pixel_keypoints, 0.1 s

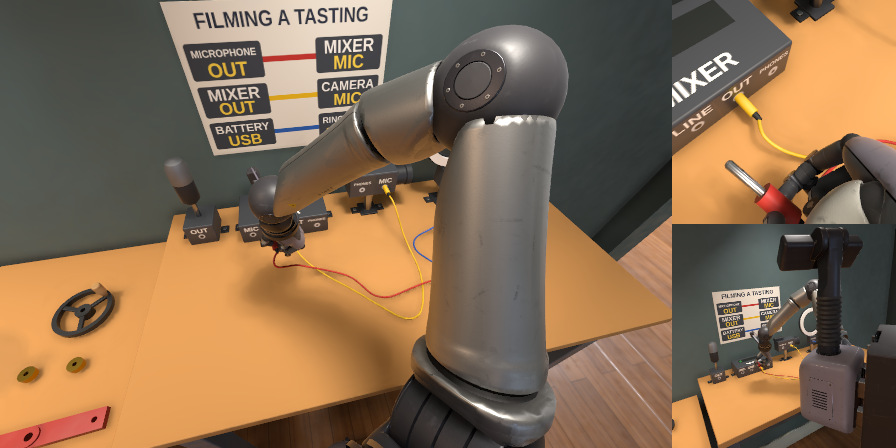R -131 48 589, -62 46 63, 75 14 64, 3, tips 14 28 90, 15 48 92, 5 38 53, -9 36 47. Base. Head -40 46. Camera 550, 0 -70 -72

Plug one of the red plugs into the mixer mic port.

R468492499433532502441533496t503518490i504482488m500500500r500500500 B513533517
